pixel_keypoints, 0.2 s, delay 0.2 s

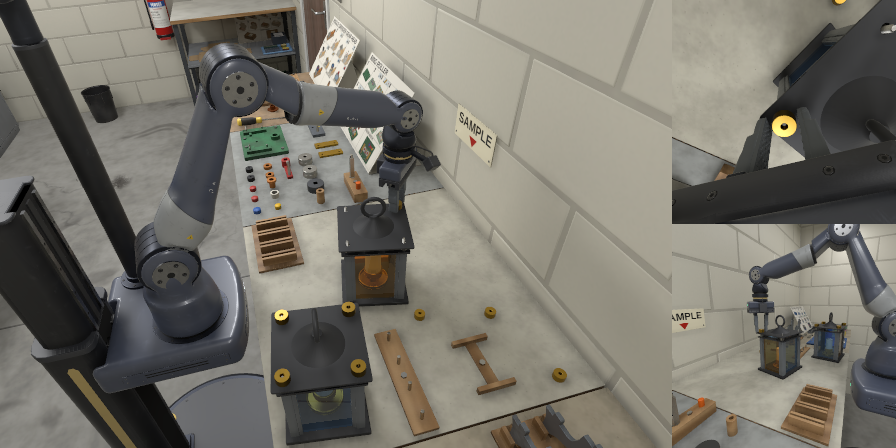R 141 -50 1006, 6 78 63, -46 58 -68, 31. Base. Camera 1652, -5 -78 -63

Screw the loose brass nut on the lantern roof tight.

R562399499553458500567474499 B500500500
